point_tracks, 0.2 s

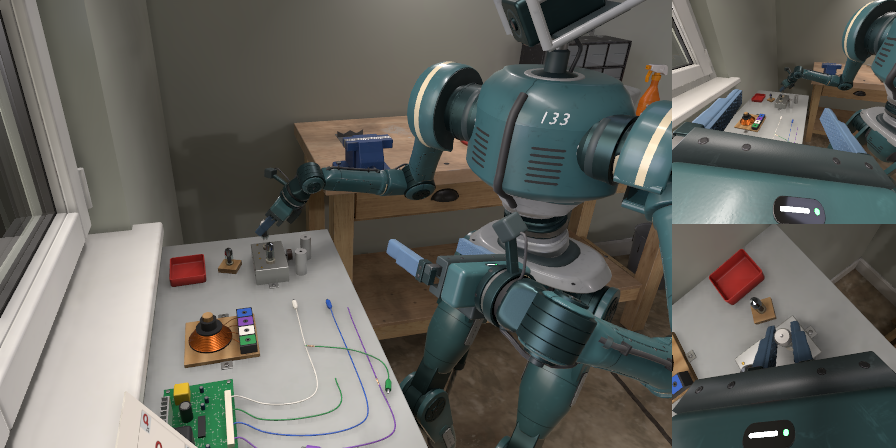R -195 12 1370, -64 60 48, 22 -45 86, 20. L 130 33 697, -45 -35 82, 87 0 48, 110. Base. Camera 757, 0 -88 -47
0: (288.4, 199.3, 1.312)
1: (258.9, 231.0, 1.352)
2: (264.1, 224.1, 1.387)
10: (493.7, 287.7, 0.599)
11: (467.2, 246.7, 0.729)
12: (391.7, 248.6, 0.666)
base: (0.000, 0.000, 0.000)

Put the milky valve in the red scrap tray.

0: (266.5, 192.7, 1.293)
1: (242.0, 227.6, 1.338)
2: (246.1, 222.4, 1.364)
10: (493.4, 287.9, 0.599)
11: (466.9, 246.9, 0.729)
12: (391.3, 248.8, 0.666)
